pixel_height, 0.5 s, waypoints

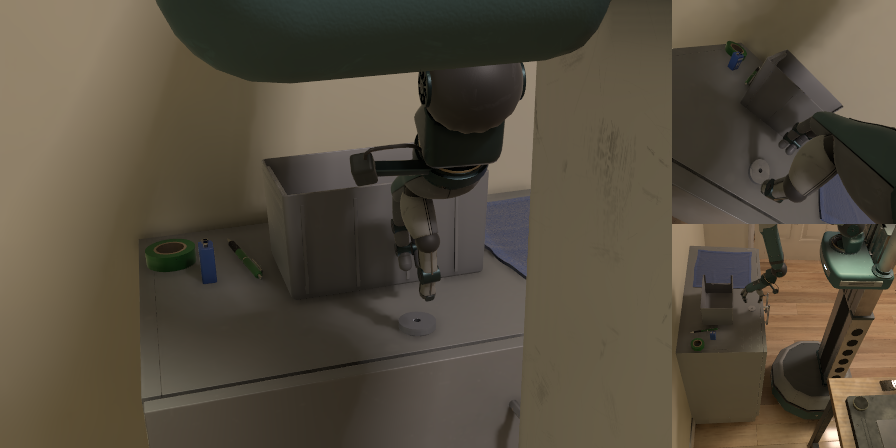R 67 318 690, 0 100 1, -14 -1 99, 52, tips 15 14 124, 21 80 125, 4 80 125. Camera 382, -2 36 93, 100 5 0

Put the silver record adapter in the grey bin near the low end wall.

R416316012499500500500t500500500i500500500
